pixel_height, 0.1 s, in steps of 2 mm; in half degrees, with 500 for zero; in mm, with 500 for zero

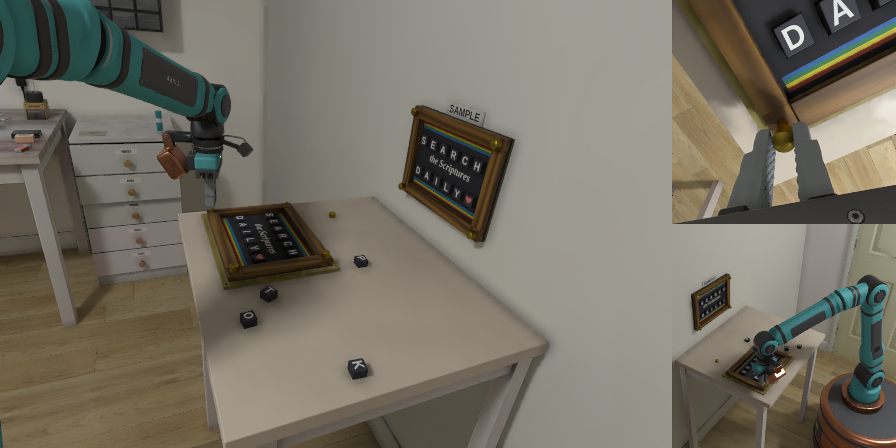R -260 409 890, 0 100 0, 15 0 -99, 16. Camera 1246, 4 45 89, 100 -9 0

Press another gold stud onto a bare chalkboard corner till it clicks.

R210198418500500500484
